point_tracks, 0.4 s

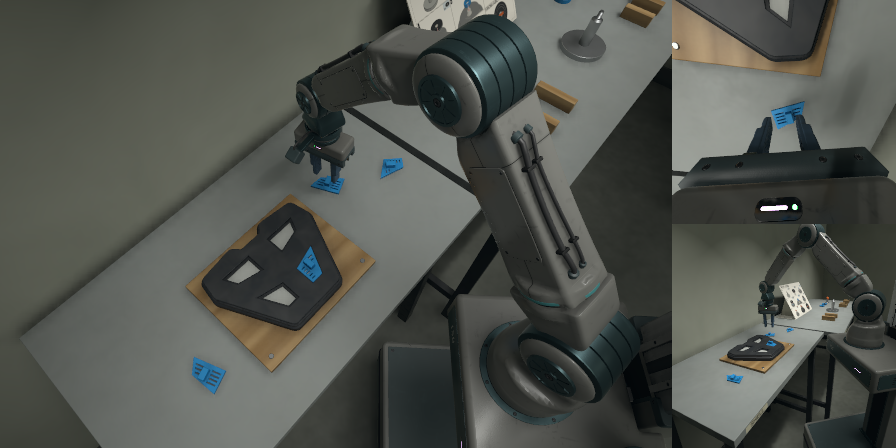R -21 -112 947, 2 50 87, -86 -43 27, 34. Base. Camera 843, -1 -50 -87
0: (322.9, 133.0, 0.843)
1: (336.0, 176.0, 0.939)
2: (314.5, 165.9, 0.954)
base: (0.000, 0.000, 0.000)

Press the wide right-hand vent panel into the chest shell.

0: (324.9, 132.2, 0.869)
1: (338.3, 172.3, 0.968)
2: (315.3, 166.1, 0.977)
